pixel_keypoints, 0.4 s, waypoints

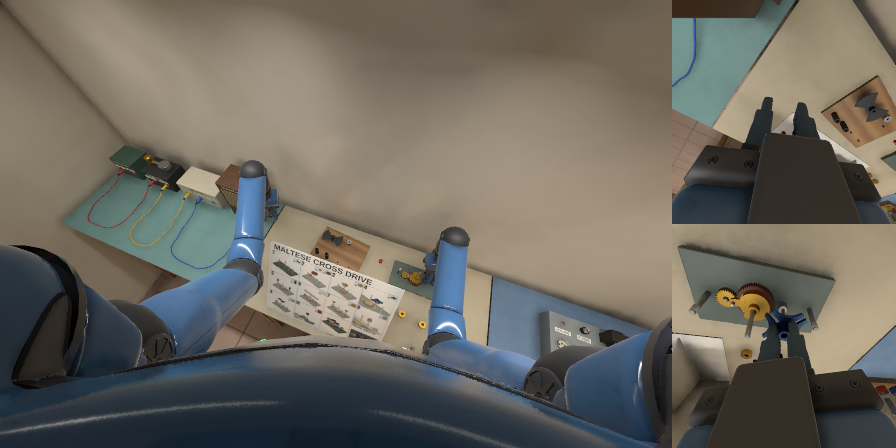R 343 191 880, 0 66 75, 100 -1 0, 13. L -244 -29 914, 0 55 84, 99 -11 7, 29. Base. Camera 941, 0 -51 -86

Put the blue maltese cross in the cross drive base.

R604551505591578505597578505 L426456500
